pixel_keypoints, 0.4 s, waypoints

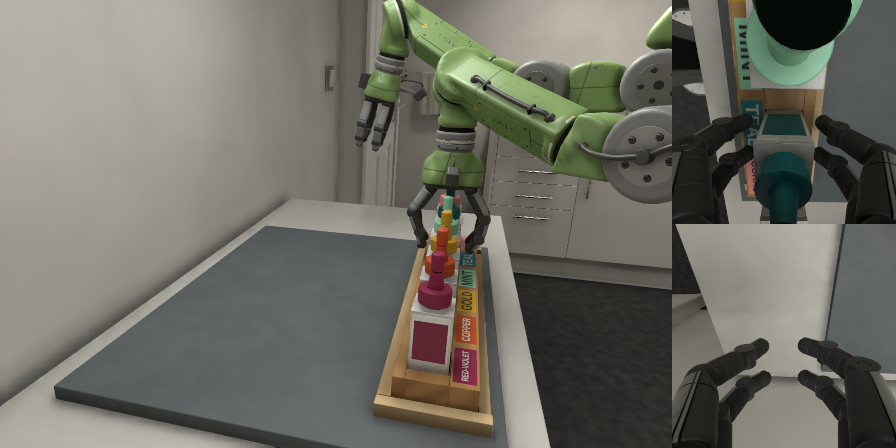R 75 -184 1056, -21 88 43, -27 37 -89, 27, tips 19 -22 147, 18 22 146, -18 22 146, -18 -21 146. L 183 25 795, -2 95 31, -97 -10 24, 60, tips 18 38 147, 18 -38 146, -18 -38 147, -18 38 147. Base. Camera 355, 2 -95 -31

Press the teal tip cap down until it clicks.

R547292499536369502531377496t500500500i500500500m500499500r500500500 L614431507582532507634541506t500500500i500500500m500500500r500500500 B500500500
